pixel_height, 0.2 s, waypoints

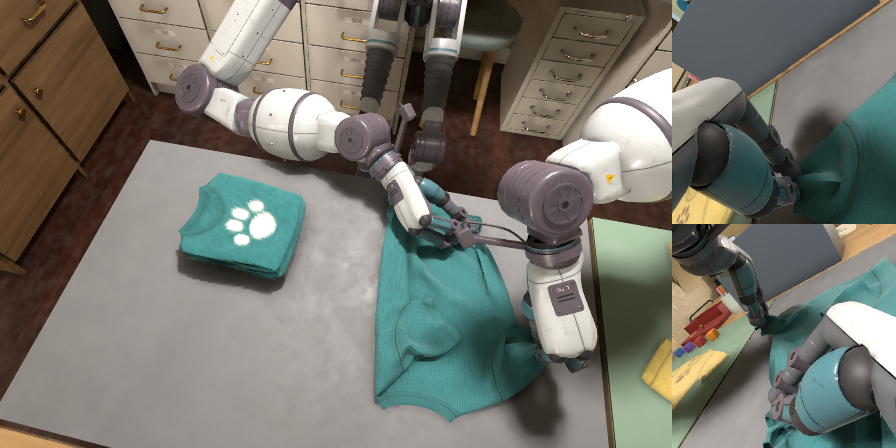R 236 660 376, 90 38 -19, -20 -3 -98, 0, tips 22 53 153, 30 65 155, 5 61 155. L 314 633 154, 27 96 -6, -19 11 98, 0, tips 21 -47 154, 30 -64 155, 5 -61 153. Base. Camera 694, 0 87 50, 100 0 0

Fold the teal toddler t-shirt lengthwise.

R465225035t500514495i499488495m501494497 L541342072499504490500t505464484i498525488m501508495 B500500500
